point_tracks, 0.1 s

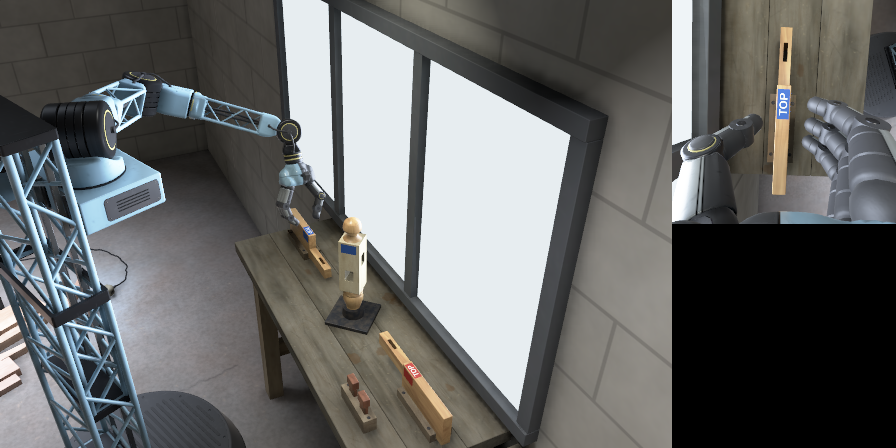R -105 -28 2073, 17 96 21, -92 23 -33, 57, tips 0 -41 176, 30 39 178, 0 39 178, -30 39 178. Camera 1221, -2 -84 -54
0: (296.4, 178.5, 2.048)
1: (313.8, 211.7, 2.086)
2: (291.9, 217.0, 2.060)
3: (0.000, -0.041, 0.176)
4: (0.030, 0.039, 0.178)
5: (0.000, 0.039, 0.178)
6: (-0.030, 0.039, 0.178)

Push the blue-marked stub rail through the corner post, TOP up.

0: (297.0, 184.6, 2.066)
1: (312.9, 217.7, 2.102)
2: (293.9, 222.4, 2.080)
3: (0.000, -0.037, 0.176)
4: (0.030, 0.034, 0.178)
5: (0.000, 0.034, 0.178)
6: (-0.030, 0.034, 0.178)
